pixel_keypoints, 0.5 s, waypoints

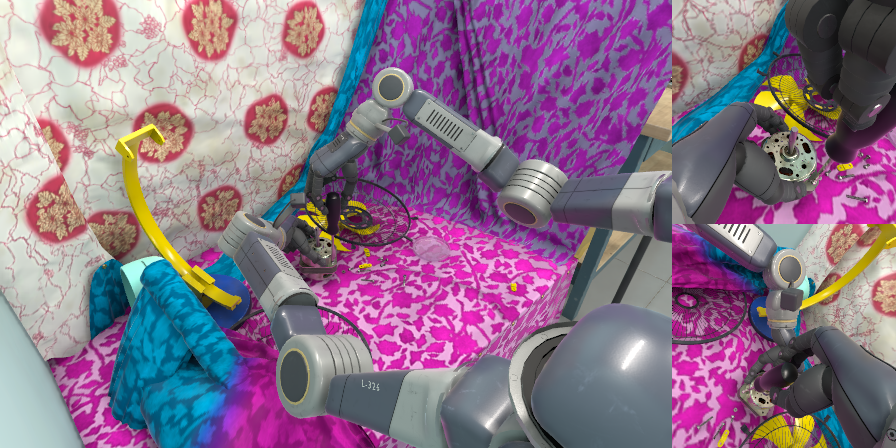R -5 -38 874, 0 81 58, -96 17 -23, 19, tips 15 30 124, 25 66 125, 6 62 124, -10 42 56, -22 42 51. L -42 52 971, 63 50 59, 28 56 -78, 68, tips 15 -6 125, 23 -88 125, 6 -89 126, -11 -43 56, -22 -42 51. Camera 675, -2 -81 -59

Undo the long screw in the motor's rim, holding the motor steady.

R508378520505463515497469506t501510498i498491497m500497499r500501499l501499500 L439492499483552505475520493t502457491i499521498m500523495r501500501l501501501
